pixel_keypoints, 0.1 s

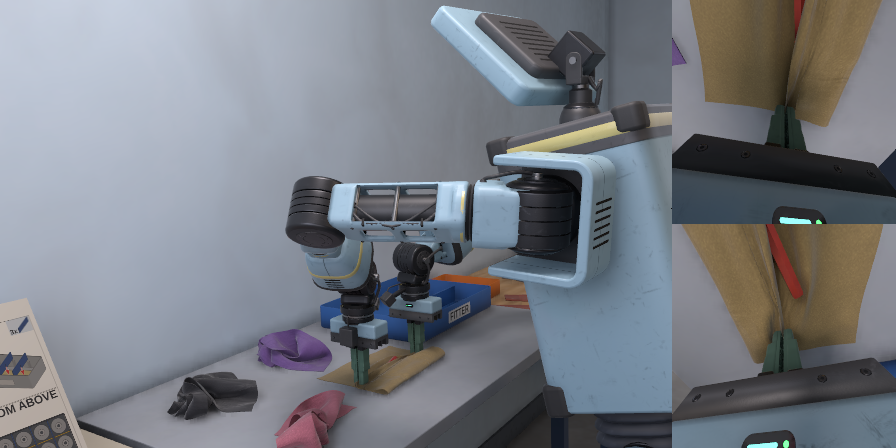R 182 282 1623, 5 99 14, -80 -4 60, 2. L 51 310 1456, 5 99 15, 79 5 -61, 2. Base. Camera 534, -5 -99 -14

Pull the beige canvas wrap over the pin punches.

R577603499585682498574680501 L522636499530724497519720500 B500500500
